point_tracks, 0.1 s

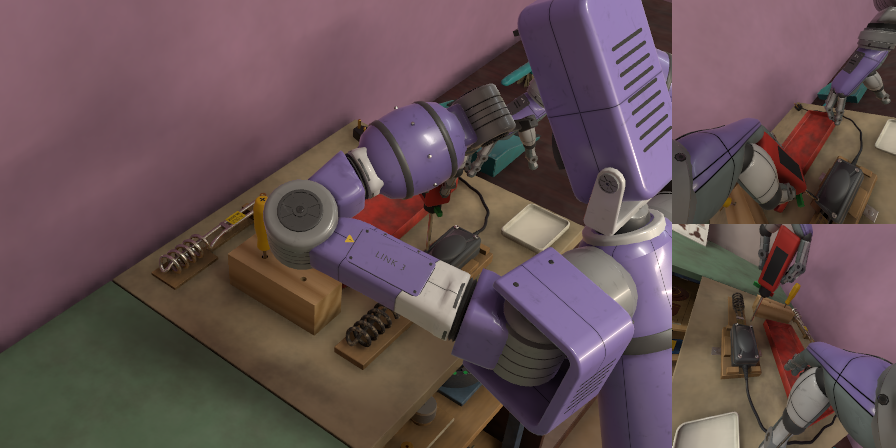R 298 -103 1602, -3 77 64, -98 9 -16, 96, tips 15 -12 123, 21 106 124, 4 106 125, -13 107 122. L 163 -69 1407, -2 74 67, 43 61 -66, 35, tips 11 -24 124, 19 -73 125, 4 -75 126, -13 -67 121. Base. Camera 1926, 2 -77 -64
0: (511.5, 108.8, 1.525)
1: (531.6, 162.9, 1.611)
2: (470.1, 168.3, 1.593)
3: (0.015, -0.012, 0.123)
4: (0.021, 0.106, 0.124)
5: (0.004, 0.106, 0.125)
6: (-0.013, 0.107, 0.122)
10: (446.2, 116.8, 1.327)
11: (447.2, 189.4, 1.389)
12: (429.4, 169.0, 1.426)
13: (0.011, -0.024, 0.124)
14: (0.019, -0.073, 0.125)
15: (0.004, -0.075, 0.126)
16: (-0.013, -0.067, 0.121)
base: (0.000, 0.000, 0.000)

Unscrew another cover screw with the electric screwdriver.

0: (511.6, 109.0, 1.525)
1: (531.8, 163.1, 1.611)
2: (470.2, 168.5, 1.593)
10: (459.4, 124.0, 1.317)
11: (457.3, 194.1, 1.384)
12: (444.0, 178.9, 1.411)
13: (0.021, -0.080, 0.090)
14: (0.020, -0.041, 0.113)
15: (0.005, -0.052, 0.117)
16: (-0.011, -0.063, 0.120)
